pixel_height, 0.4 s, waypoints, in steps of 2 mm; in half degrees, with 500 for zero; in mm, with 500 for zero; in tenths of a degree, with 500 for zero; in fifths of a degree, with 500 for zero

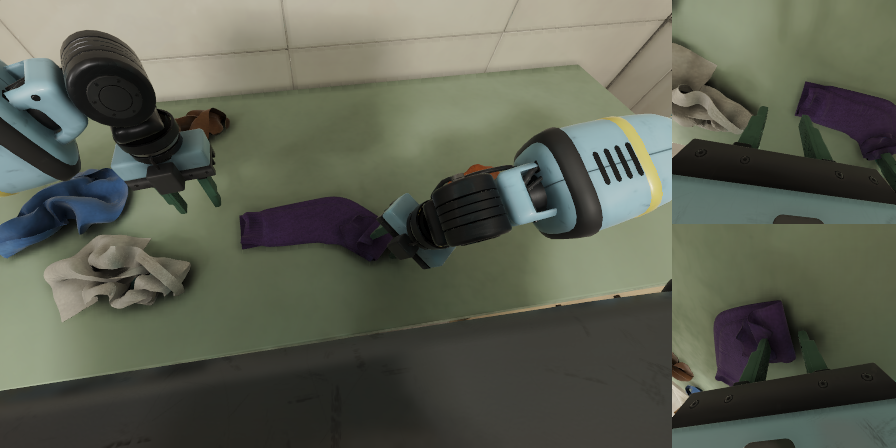R 94 455 242, -30 91 28, 69 41 -60, 40. L -229 369 274, 1 100 0, 97 -1 25, 45. Base. Head -8 58. Camera 1281, 0 85 53, 100 0 0

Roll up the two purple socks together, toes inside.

R385243412500500500493 L197201456500500501500 B500499500 E500500
